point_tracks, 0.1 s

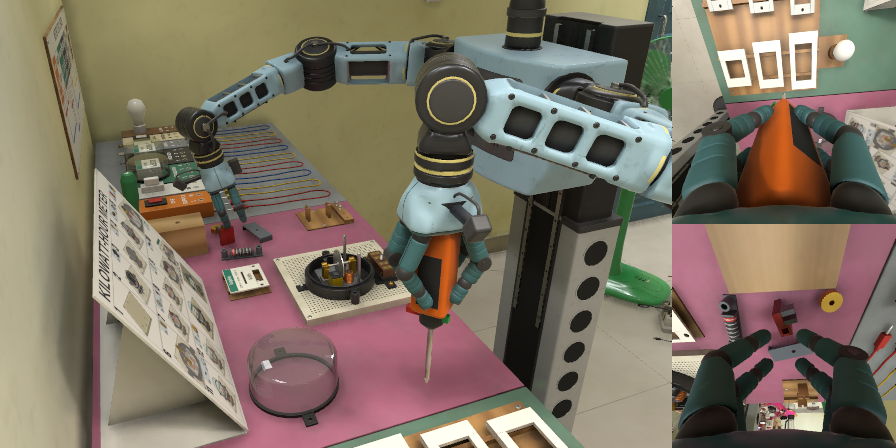R -228 -19 1262, 24 83 50, -31 -42 85, 25, tips 18 -21 131, 19 21 131, -19 21 131, -19 -20 131. L 111 71 644, 1 89 45, -97 12 -23, 19, tips 19 17 130, 19 -18 130, -19 -17 130, -19 17 130. Base. Camera 612, -1 -89 -45
0: (213.0, 167.1, 1.202)
1: (233.7, 218.9, 1.243)
2: (230.5, 210.5, 1.281)
3: (0.018, -0.021, 0.131)
4: (0.019, 0.021, 0.131)
5: (-0.019, 0.021, 0.131)
6: (-0.019, -0.020, 0.131)
10: (440.5, 188.0, 0.591)
11: (416.6, 288.4, 0.640)
12: (448.7, 283.2, 0.649)
13: (0.019, 0.017, 0.130)
14: (0.019, -0.018, 0.130)
15: (-0.019, -0.017, 0.130)
16: (-0.019, 0.017, 0.130)
base: (0.000, 0.000, 0.000)

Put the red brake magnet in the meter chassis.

0: (213.6, 174.7, 1.210)
1: (234.0, 226.0, 1.251)
2: (230.9, 217.4, 1.290)
10: (440.4, 186.9, 0.591)
11: (422.6, 286.4, 0.641)
12: (442.7, 283.2, 0.647)
13: (0.017, -0.010, 0.116)
14: (0.021, 0.025, 0.098)
15: (-0.017, 0.025, 0.099)
16: (-0.017, -0.026, 0.099)
